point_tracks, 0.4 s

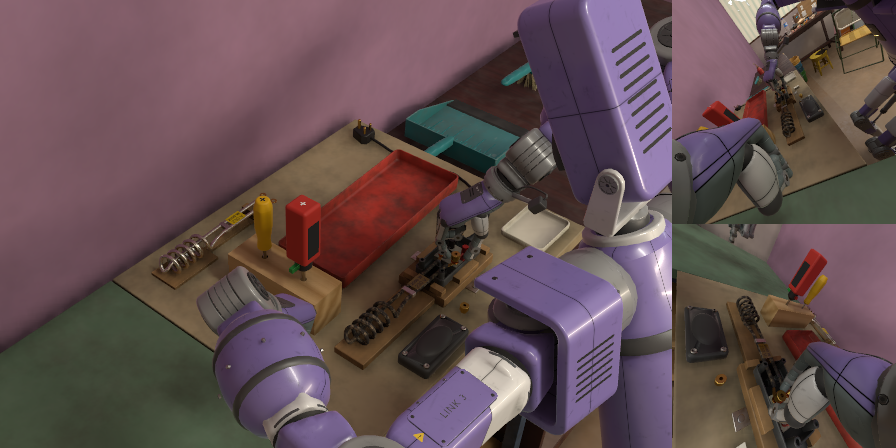R 209 49 1542, -2 77 64, -100 -1 -2, 11, tips 19 28 124, 15 64 125, 7 44 70, -10 41 62. L -60 192 1241, -2 77 64, -49 55 -68, 0, tips 21 -44 80, 17 -46 124, 6 -44 75, -10 -40 66. Base. Camera 1926, 2 -77 -64
0: (463.9, 196.8, 1.465)
1: (464.9, 251.6, 1.542)
2: (447.2, 251.3, 1.541)
3: (0.019, 0.028, 0.124)
4: (0.015, 0.064, 0.125)
5: (0.007, 0.044, 0.070)
6: (-0.010, 0.041, 0.062)
10: (291.4, 299.1, 1.164)
11: (288.2, 365.3, 1.234)
12: (295.7, 355.9, 1.248)
13: (0.021, -0.044, 0.080)
14: (0.017, -0.046, 0.124)
15: (0.006, -0.044, 0.075)
16: (-0.010, -0.040, 0.066)
base: (0.000, 0.000, 0.000)

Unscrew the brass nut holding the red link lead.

0: (463.5, 197.0, 1.466)
1: (462.6, 251.4, 1.544)
2: (448.9, 251.8, 1.542)
3: (0.015, 0.033, 0.124)
4: (0.015, 0.061, 0.126)
5: (0.006, 0.044, 0.074)
6: (-0.010, 0.040, 0.066)
10: (291.4, 299.0, 1.165)
11: (288.3, 365.1, 1.235)
12: (295.8, 355.7, 1.248)
14: (0.017, -0.047, 0.125)
16: (-0.010, -0.040, 0.067)
